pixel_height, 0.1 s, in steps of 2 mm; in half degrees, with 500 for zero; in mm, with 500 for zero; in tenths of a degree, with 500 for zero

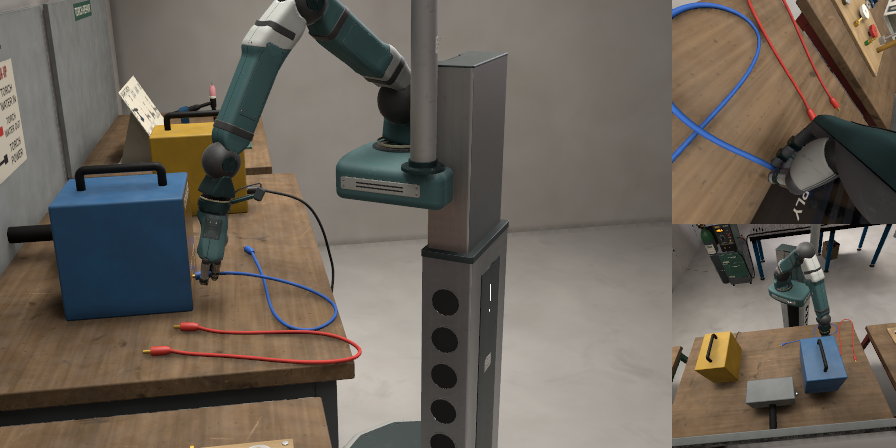R -271 596 1462, -20 86 48, -9 47 -88, 6, tips 15 35 125, 22 52 126, 5 61 125. Base. Camera 1507, -1 32 95, 100 3 0

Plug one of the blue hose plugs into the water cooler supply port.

R205272456499499501494t505540478i496472485m500488494 B500500500
